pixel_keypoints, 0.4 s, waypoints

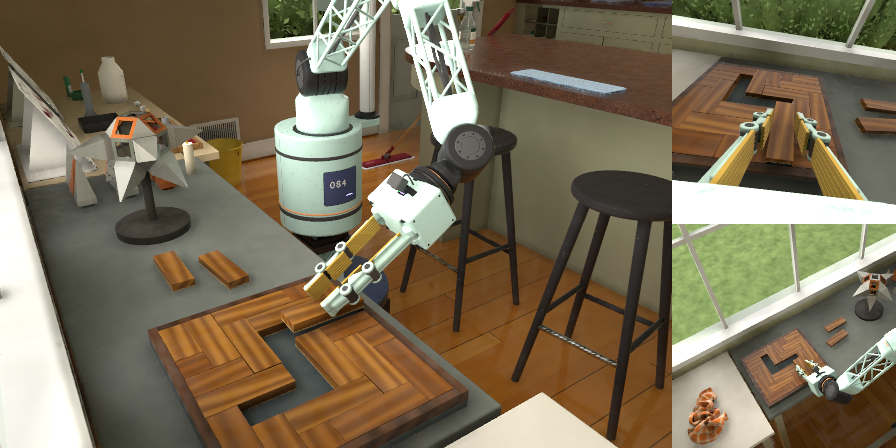R -13 113 921, -70 69 -15, -52 -37 77, 43. Base. Camera 581, -2 -90 -44

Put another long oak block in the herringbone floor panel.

R539524506499610506483591500 B499500500
